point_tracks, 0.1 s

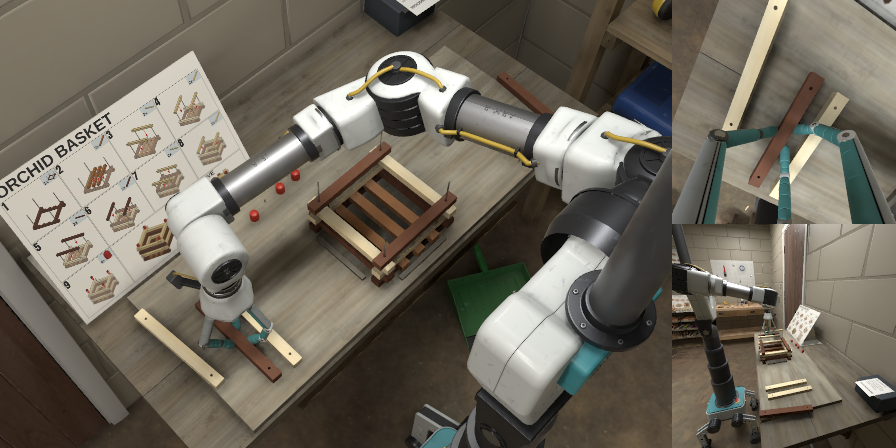R -166 192 1328, 1 52 85, 71 -60 36, 26, tips 0 -16 198, 18 11 199, -17 11 199. Base. Camera 1264, -1 -52 -85
0: (228.6, 305.1, 1.225)
1: (227.3, 344.4, 1.319)
2: (247.5, 326.8, 1.336)
3: (0.000, -0.016, 0.198)
4: (0.018, 0.011, 0.199)
5: (-0.017, 0.011, 0.199)
base: (0.000, 0.000, 0.000)

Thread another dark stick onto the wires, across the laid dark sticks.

0: (228.0, 303.4, 1.219)
1: (230.0, 340.2, 1.316)
2: (243.7, 328.3, 1.327)
3: (0.000, -0.002, 0.193)
4: (0.012, -0.002, 0.196)
5: (-0.011, -0.001, 0.196)
